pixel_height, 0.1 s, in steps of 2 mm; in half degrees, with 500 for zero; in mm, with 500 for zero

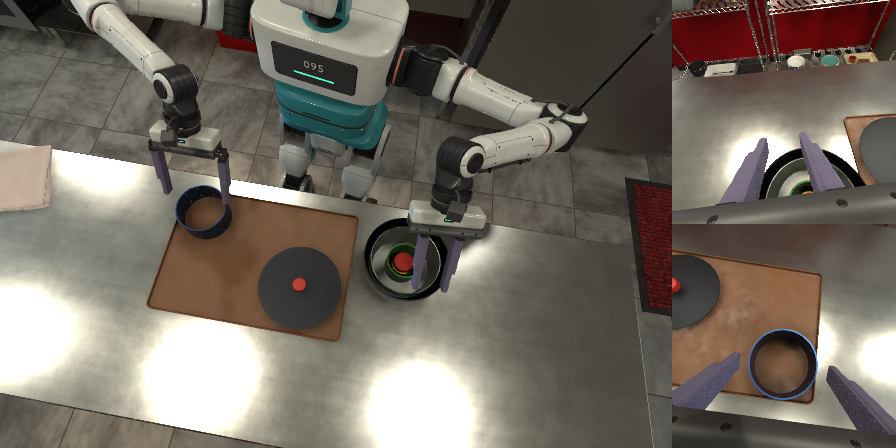R -297 797 389, -8 91 -42, -99 0 17, 128. L 212 735 167, -6 75 -66, -100 0 9, 46. Camera 1883, 3 93 37, 100 -3 0

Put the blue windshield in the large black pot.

R196193541 L429282574500500500500
